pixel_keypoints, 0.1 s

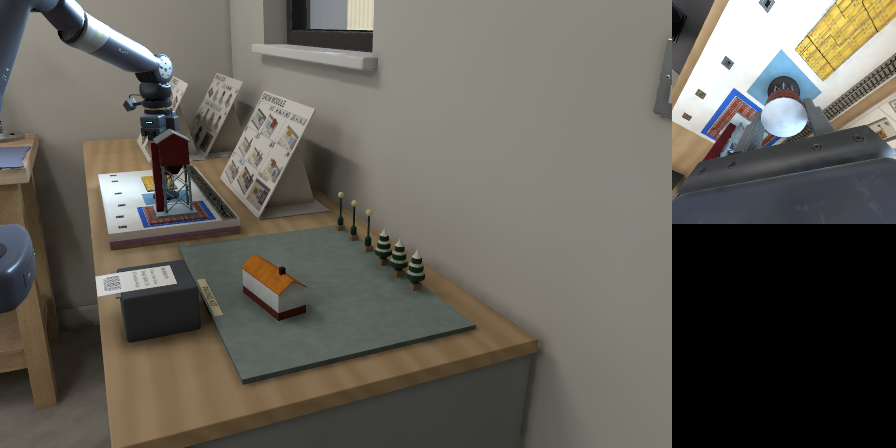R -431 -153 1404, 0 95 33, 10 -32 94, 56. Base. Camera 452, 1 -94 -33

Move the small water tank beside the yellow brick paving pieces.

R323335500320413496334401504
